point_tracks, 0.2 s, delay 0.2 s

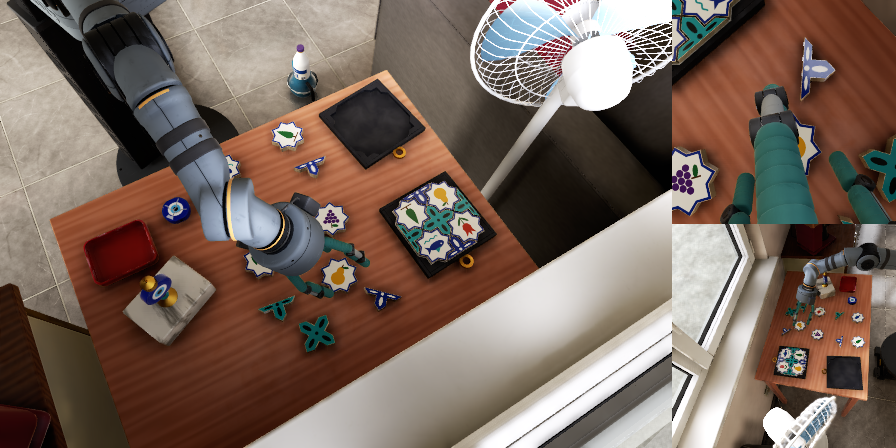R 5 77 807, 47 32 82, 49 68 -54, 83. Base. Camera 836, 2 -39 -92
0: (302.6, 247.5, 0.708)
1: (324.2, 245.6, 0.835)
2: (352.3, 288.0, 0.779)
base: (0.000, 0.000, 0.000)

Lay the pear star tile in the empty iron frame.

0: (309.9, 249.4, 0.717)
1: (330.2, 247.3, 0.844)
2: (358.4, 289.3, 0.788)
